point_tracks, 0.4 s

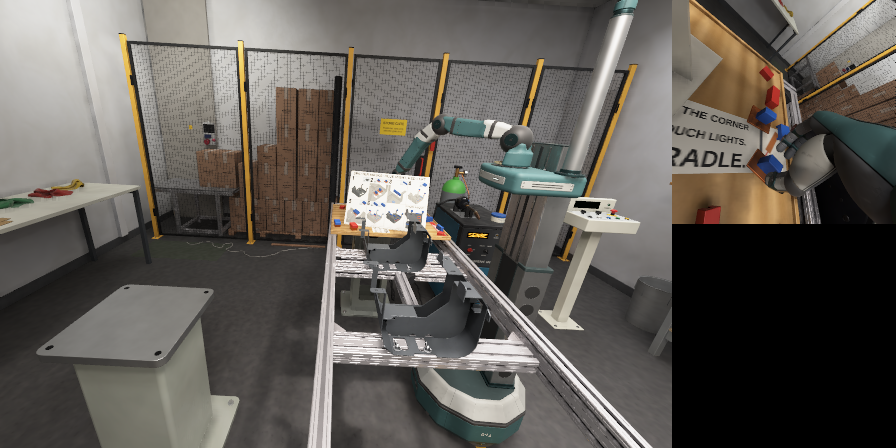R 270 -126 1762, 6 88 47, -80 -24 55, 33, tips 15 23 124, 21 71 126, 4 71 125. Base. Camera 517, 5 -94 -34
0: (378.3, 185.0, 1.705)
1: (381.7, 203.9, 1.748)
2: (374.3, 202.1, 1.776)
3: (0.015, 0.023, 0.124)
4: (0.021, 0.071, 0.126)
5: (0.004, 0.071, 0.125)
base: (0.000, 0.000, 0.000)

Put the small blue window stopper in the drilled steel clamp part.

0: (378.1, 186.9, 1.709)
1: (381.5, 205.6, 1.751)
2: (374.0, 203.9, 1.780)
3: (0.015, 0.022, 0.125)
base: (0.000, 0.000, 0.001)
